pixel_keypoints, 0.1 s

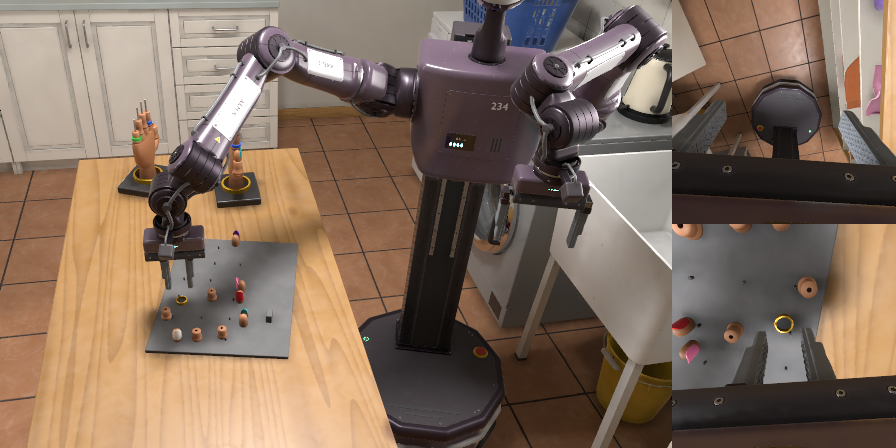R -312 114 1309, -5 80 59, -98 6 -16, 32. L 333 19 1100, -6 80 59, -99 -11 5, 110. Base. Camera 1829, 6 -81 -59

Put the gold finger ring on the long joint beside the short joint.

R340527512358595511331598511 L714425500658509500736522500 B500500500
